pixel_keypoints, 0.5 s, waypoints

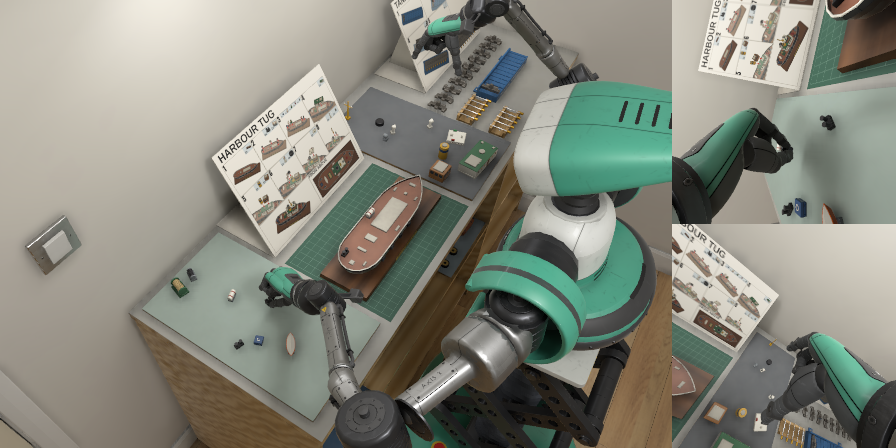R 241 -387 1380, -1 64 77, -83 -43 34, 72, tips 15 -12 123, 15 105 124, 6 44 74, -9 40 66, -21 39 60. L -140 171 1288, -52 57 64, 32 82 -47, 0, tips 15 -40 124, 16 -56 126, 6 -45 65, -10 -41 58, -22 -41 53. Base. Camera 1155, 0 -64 -77

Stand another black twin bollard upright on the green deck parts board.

R607191500615267501583250499t500500500i500500501m500500501r500500500l500500500 L435574480435615501431604500t501493498i501507498m500500500r500501500l500500500
